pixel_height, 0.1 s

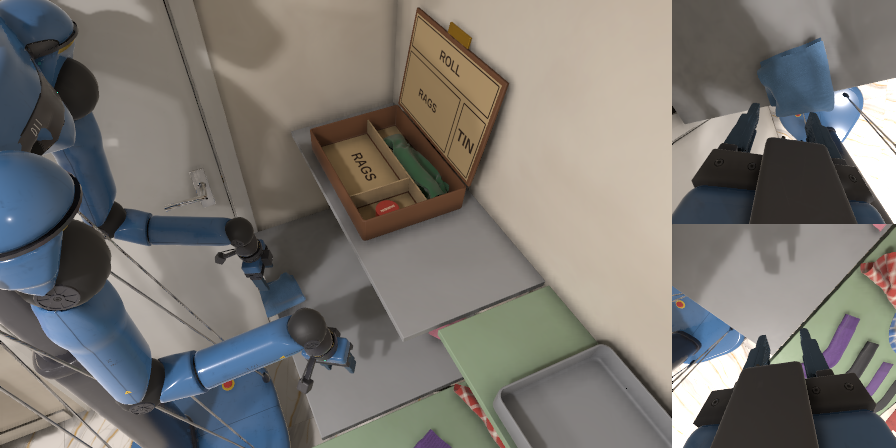R -45 1011 450, 24 97 10, 94 -21 -25, 45. L -266 1109 770, 13 99 7, -5 8 -100, 67. Base. Camera 1196, -4 75 65, 100 5 0

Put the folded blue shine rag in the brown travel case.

R339363184 L263276089504515497500 B500500500
